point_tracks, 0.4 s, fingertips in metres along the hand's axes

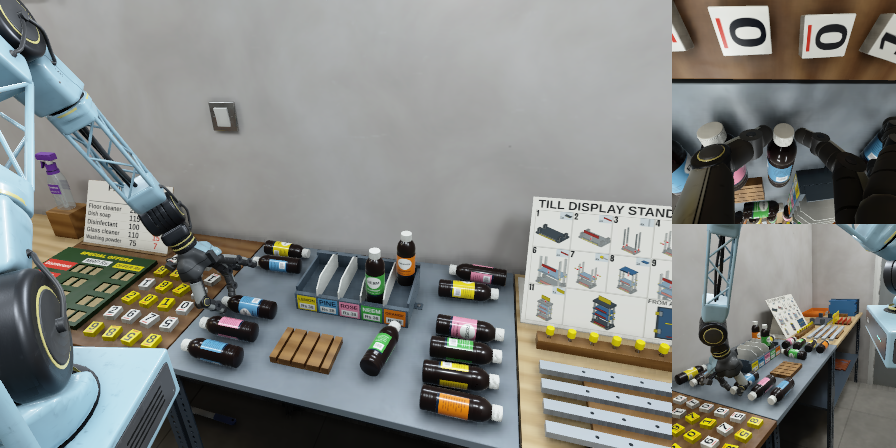R -291 197 1131, 43 79 43, 30 -58 76, 29, tips 0 -27 176, 30 124 158, 0 25 178, -30 123 158. Base. Camera 717, -6 -88 -47
0: (198.6, 263.6, 1.079)
1: (219.7, 304.7, 1.113)
2: (228.9, 291.6, 1.150)
3 thumb: (0.000, -0.027, 0.176)
4 index: (0.030, 0.124, 0.158)
5 middle: (0.000, 0.025, 0.178)
6 ring: (-0.030, 0.123, 0.158)
base: (0.000, 0.000, 0.000)

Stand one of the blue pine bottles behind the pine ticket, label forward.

0: (198.6, 263.7, 1.079)
1: (221.5, 302.0, 1.120)
2: (227.0, 294.2, 1.142)
3 thumb: (0.000, -0.021, 0.175)
4 index: (0.030, 0.121, 0.160)
5 middle: (0.000, 0.017, 0.177)
6 ring: (-0.030, 0.121, 0.160)
